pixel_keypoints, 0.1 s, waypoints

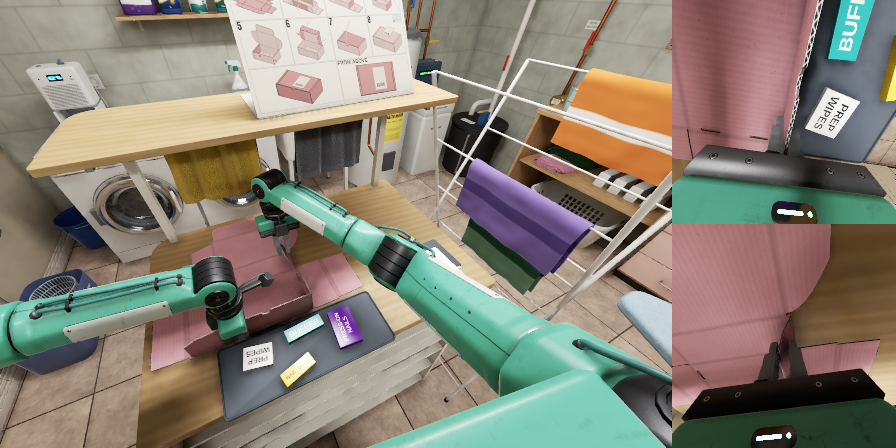R -157 76 785, 5 84 54, 91 -27 32, 14. L -224 259 624, 0 74 68, 42 61 -67, 3. Base. Camera 636, 0 -74 -67

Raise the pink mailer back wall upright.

R445486528447538527458533526 L392621503406665505404656497 B500500500
